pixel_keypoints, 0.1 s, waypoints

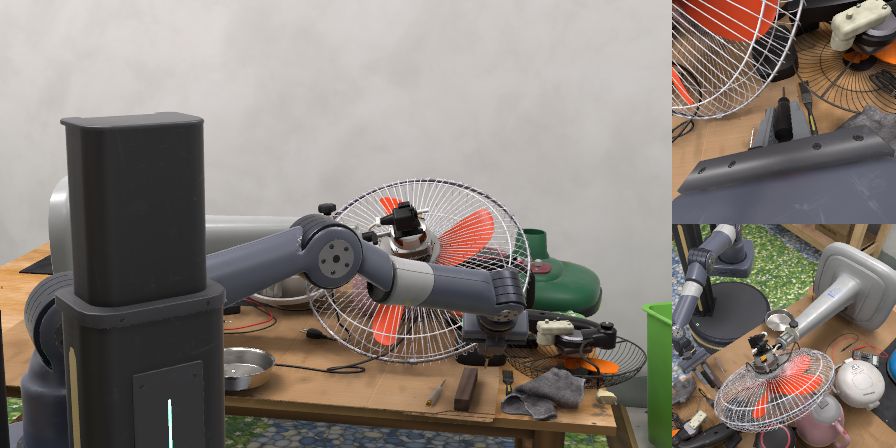R 282 226 1749, 6 49 87, 100 2 -8, 21. Camera 683, 1 -98 -22

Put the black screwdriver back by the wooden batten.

R658642500646681499657681500
